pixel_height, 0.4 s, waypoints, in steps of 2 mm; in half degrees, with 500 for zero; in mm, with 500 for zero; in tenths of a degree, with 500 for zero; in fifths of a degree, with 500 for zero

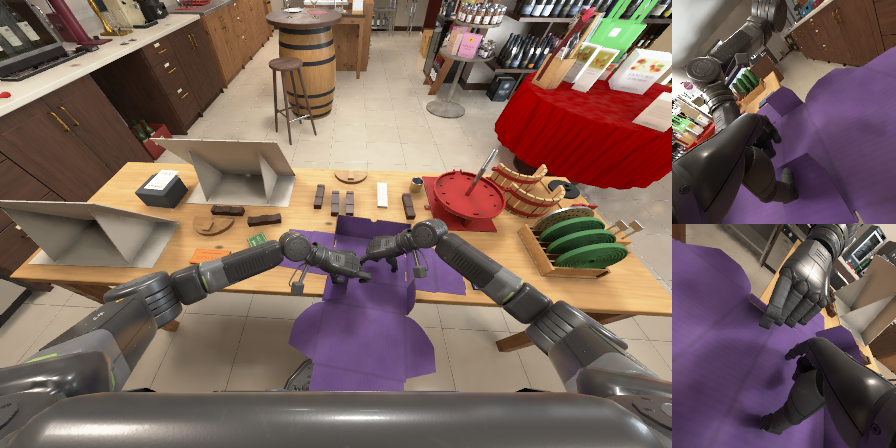R 128 651 342, -2 100 1, -98 -2 20, 65, tips 17 -10 122, 16 98 126, 7 43 74, -10 40 66, -21 39 60. L 48 629 276, 28 96 -2, -96 28 9, 26, tips 16 -19 106, 16 -75 107, 6 -43 75, -10 -40 66, -21 -39 59. Base. Head 0 52. Camera 1465, 0 78 62, 100 0 0

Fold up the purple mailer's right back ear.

R375268400499500498485t502501500i501495501m500500500r500500499l500500500 L350285406500500500502t501501500i500500500m500500500r500500500l500500500 B500500500
